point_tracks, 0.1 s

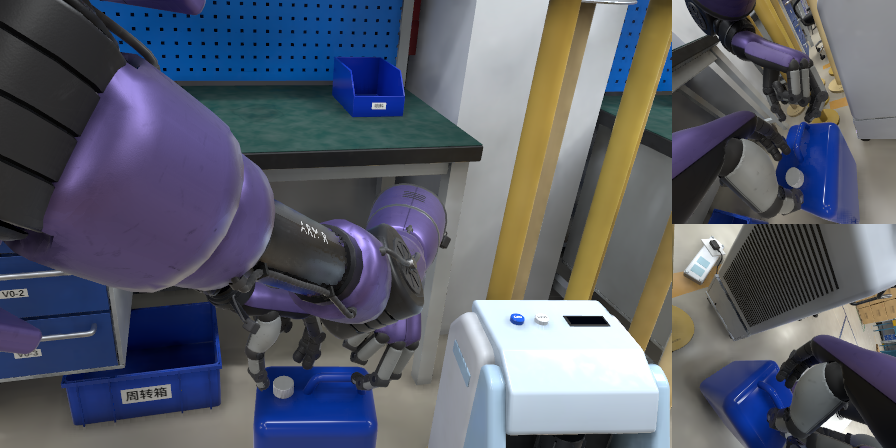R 53 283 1209, -51 68 53, 20 69 -70, 60, tips 26 39 217, 42 125 219, 11 125 219, -17 70 116, -37 68 104. L -108 296 1186, -4 89 46, -72 29 -63, 80, tips 27 -29 218, 42 -135 220, 11 -135 219, -18 -70 116, -38 -68 104. Camera 1249, 6 -89 -46
0: (391.8, 323.6, 1.146)
1: (355.7, 341.5, 1.237)
2: (364.5, 373.8, 1.181)
3: (0.026, 0.039, 0.217)
4: (0.042, 0.125, 0.219)
5: (0.011, 0.125, 0.219)
6: (-0.017, 0.070, 0.116)
7: (-0.037, 0.068, 0.104)
10: (282.7, 319.0, 1.131)
11: (263.6, 377.2, 1.155)
12: (301.1, 355.5, 1.217)
13: (0.027, -0.029, 0.218)
14: (0.042, -0.135, 0.220)
15: (0.011, -0.135, 0.219)
16: (-0.018, -0.070, 0.116)
17: (-0.038, -0.068, 0.104)

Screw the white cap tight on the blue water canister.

0: (400.6, 306.2, 1.151)
1: (362.7, 325.3, 1.240)
2: (374.3, 357.1, 1.187)
3: (0.026, 0.039, 0.218)
6: (-0.017, 0.071, 0.116)
10: (285.3, 313.3, 1.096)
11: (264.2, 373.4, 1.118)
12: (302.8, 351.6, 1.183)
14: (0.041, -0.135, 0.219)
16: (-0.018, -0.071, 0.115)
17: (-0.037, -0.068, 0.104)
